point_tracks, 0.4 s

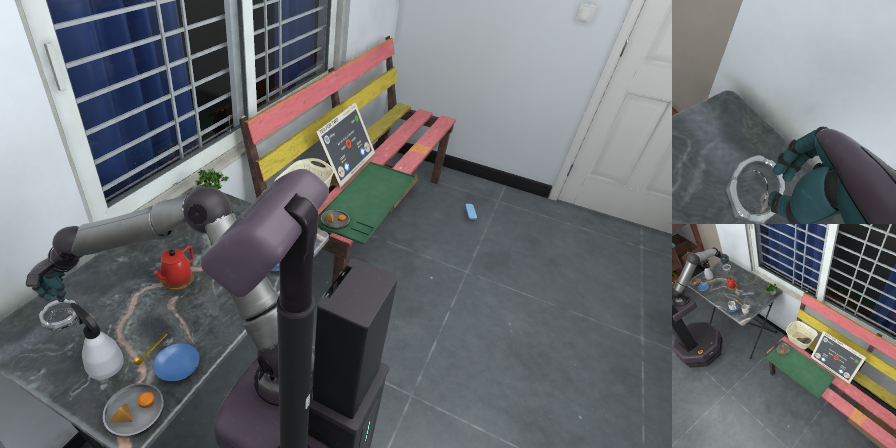R -731 187 1200, -6 78 62, -95 -24 21, 18, tips 15 30 125, 23 63 125, 6 63 125, -10 40 66, -21 39 60. Base. Camera 1771, 7 -78 -62
0: (38.2, 261.2, 1.125)
1: (59.8, 296.9, 1.196)
2: (47.9, 293.0, 1.204)
3: (0.015, 0.030, 0.125)
4: (0.023, 0.063, 0.125)
5: (0.006, 0.063, 0.125)
6: (-0.010, 0.040, 0.066)
7: (-0.021, 0.039, 0.060)
base: (0.000, 0.000, 0.000)

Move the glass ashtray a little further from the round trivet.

0: (36.3, 260.4, 1.128)
1: (57.7, 296.2, 1.199)
2: (45.6, 292.2, 1.206)
3: (0.015, 0.030, 0.124)
